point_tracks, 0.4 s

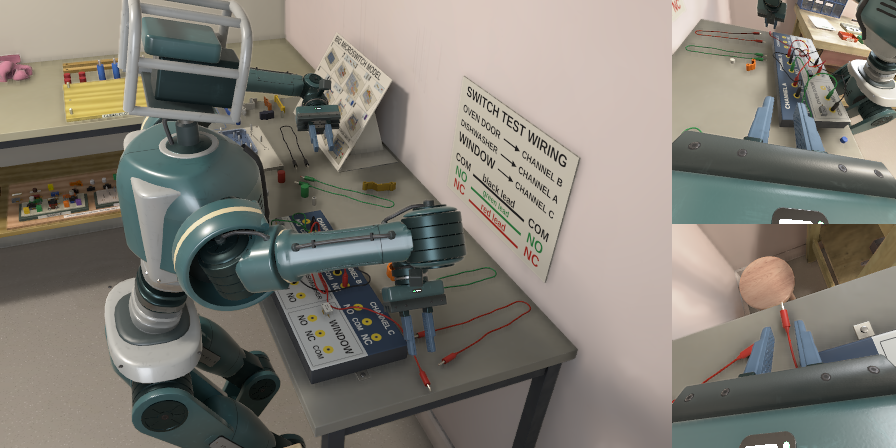R 161 232 1209, 14 99 -9, -97 12 -23, 27. L -32 -197 1611, 16 82 -55, -98 8 -17, 27. Base. Camera 1750, 3 -82 -57
0: (410.9, 282.9, 1.219)
1: (432.0, 344.1, 1.214)
2: (408.7, 348.1, 1.203)
10: (315.6, 110.3, 1.677)
11: (313.3, 145.2, 1.607)
12: (331.5, 144.1, 1.615)
base: (0.000, 0.000, 0.000)

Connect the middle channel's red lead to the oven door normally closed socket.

0: (410.8, 285.1, 1.218)
1: (432.1, 346.1, 1.214)
2: (408.8, 350.3, 1.203)
10: (315.5, 110.2, 1.677)
11: (313.2, 145.1, 1.607)
12: (331.4, 144.0, 1.614)
